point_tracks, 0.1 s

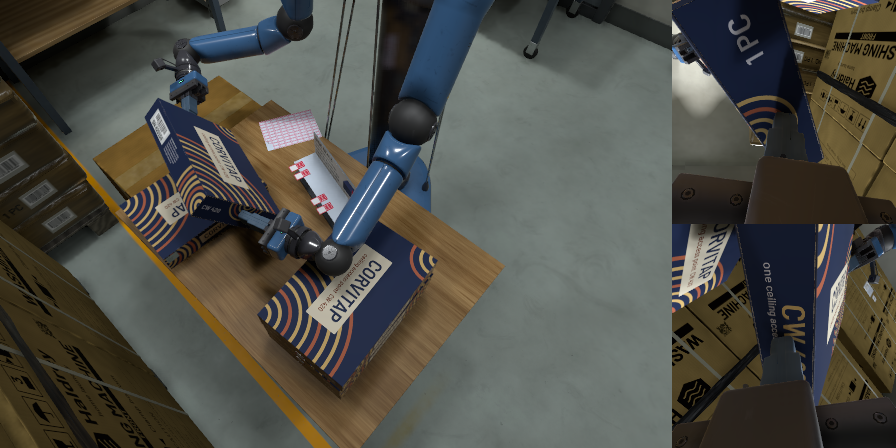R -381 -273 1108, 16 92 -36, 86 -30 -40, 0. L -197 -13 930, -86 -36 35, -49 78 -40, 0. Base. Camera 1694, -1 -50 -86
0: (187.6, 81.6, 1.151)
1: (186.3, 120.0, 1.112)
2: (191.9, 116.9, 1.104)
10: (290.4, 237.4, 0.888)
11: (242.5, 220.4, 0.926)
12: (247.7, 213.4, 0.934)
base: (0.000, 0.000, 0.000)

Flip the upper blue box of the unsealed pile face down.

0: (183.8, 84.1, 1.141)
1: (183.4, 120.5, 1.093)
2: (189.8, 117.5, 1.088)
10: (295.0, 236.8, 0.884)
11: (248.4, 213.4, 0.919)
12: (254.6, 207.4, 0.928)
